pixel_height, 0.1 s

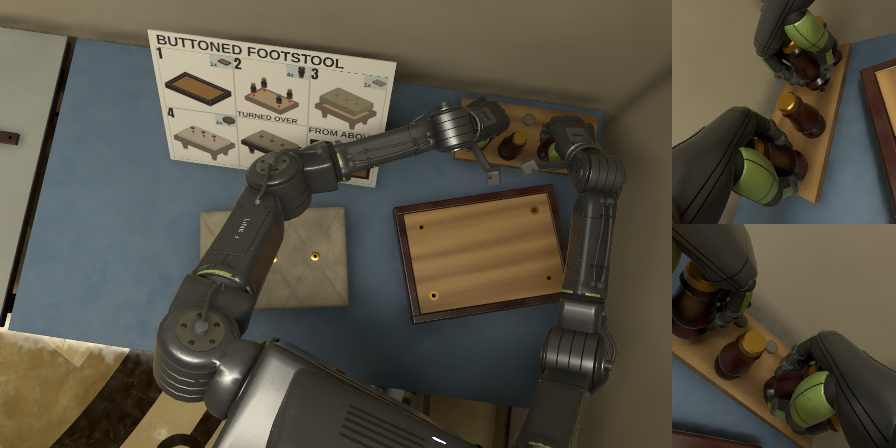R 411 1166 360, 1 100 -1, 4 1 100, 24, tips 16 28 124, 21 64 124, 3 70 125, -12 63 121, -28 65 109. L 281 1167 378, -1 100 0, -83 -1 -56, 28, tips 15 -26 124, 21 -68 126, 4 -70 126, -12 -63 122, -28 -65 109. Base. Camera 1236, 0 98 18, 100 0 0

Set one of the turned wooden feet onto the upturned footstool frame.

R549152092500500500485t499519495i499490498m501490497r500496499l501498500 L477143092500508500485t500484496i499510497m501507498r500500500l500500500 B500500500
